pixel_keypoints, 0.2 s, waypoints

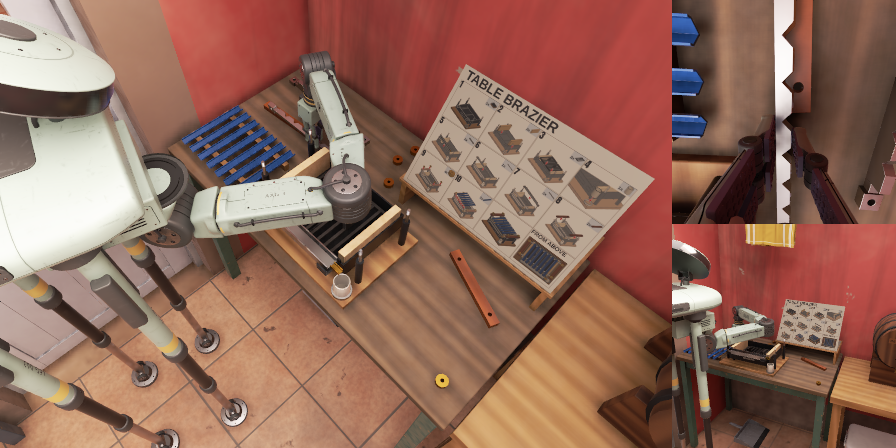R -57 -244 1323, -4 51 86, 70 -60 39, 15. Base. Camera 1022, 0 -54 -84

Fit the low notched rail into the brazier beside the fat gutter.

R479323500476373501483365499 B500500500
